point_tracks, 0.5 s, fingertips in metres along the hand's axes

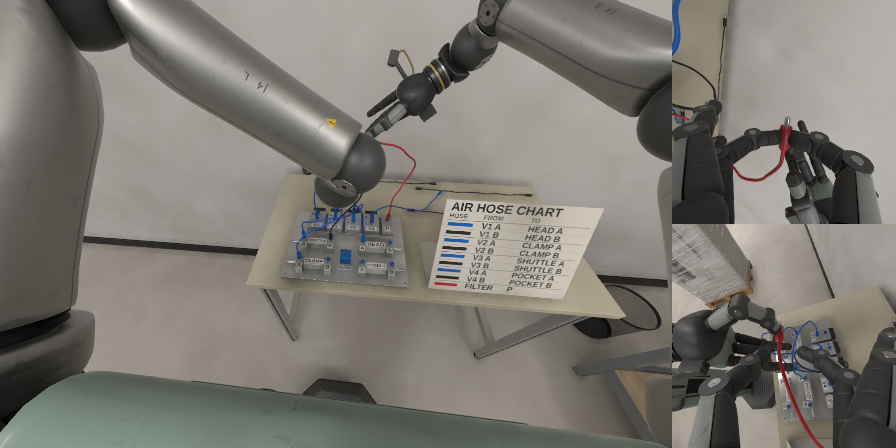R 82 -217 525, -74 48 47, 16 -56 82, 30, tips 0 -25 145, 23 102 130, 0 23 147, -23 102 129. L 39 -196 545, 15 -57 81, -22 -82 -53, 5, tips 0 14 129, 23 -76 146, 0 -10 131, -23 -77 145. Base. Head 6 49. Camera 1555, 0 -65 -76
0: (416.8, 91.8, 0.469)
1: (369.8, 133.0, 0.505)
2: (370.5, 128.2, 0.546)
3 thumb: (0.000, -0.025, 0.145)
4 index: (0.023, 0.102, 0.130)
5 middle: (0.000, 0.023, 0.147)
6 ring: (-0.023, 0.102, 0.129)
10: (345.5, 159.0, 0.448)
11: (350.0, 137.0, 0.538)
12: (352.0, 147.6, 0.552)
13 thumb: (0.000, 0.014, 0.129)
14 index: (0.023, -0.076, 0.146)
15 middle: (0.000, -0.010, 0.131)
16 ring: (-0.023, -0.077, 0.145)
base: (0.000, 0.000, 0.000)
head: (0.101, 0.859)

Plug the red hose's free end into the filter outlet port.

0: (413.4, 93.9, 0.470)
1: (366.7, 134.7, 0.506)
2: (367.6, 129.9, 0.547)
3 thumb: (0.000, -0.025, 0.144)
10: (345.4, 159.0, 0.448)
11: (350.2, 138.1, 0.539)
12: (351.7, 146.4, 0.550)
13 thumb: (0.000, 0.005, 0.124)
14 index: (0.023, -0.077, 0.146)
15 middle: (0.000, 0.004, 0.122)
16 ring: (-0.023, -0.076, 0.145)
head: (0.102, 0.856)
